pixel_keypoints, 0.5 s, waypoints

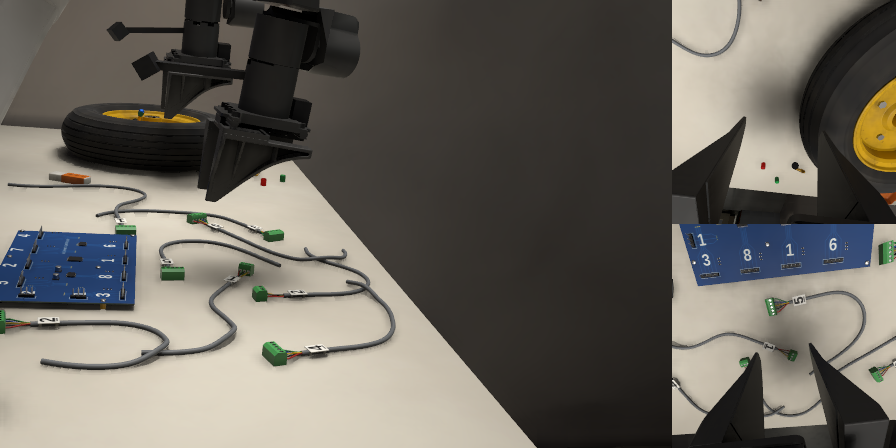R -141 -43 921, -22 95 23, -31 -29 91, 50. L -277 -192 1363, -14 95 29, -26 -32 91, 75. Camera 1109, 11 -96 -25

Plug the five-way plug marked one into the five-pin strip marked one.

R353302591327454593322435576
